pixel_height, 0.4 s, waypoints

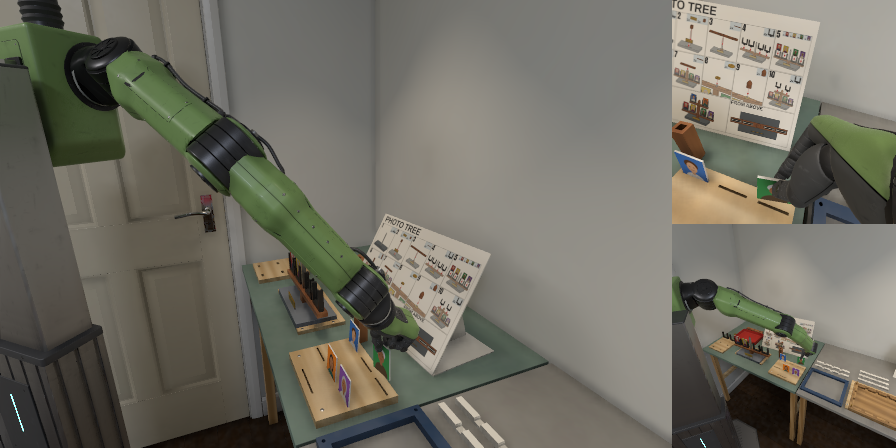R 84 440 628, -21 92 35, 94 8 34, 0, tips 14 36 124, 18 48 125, 7 44 66, -10 38 59. Base. Camera 558, -1 28 96, 100 3 0

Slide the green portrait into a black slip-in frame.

R384344117500500500500t502513496i501494497m500500500r500501500 B514500521
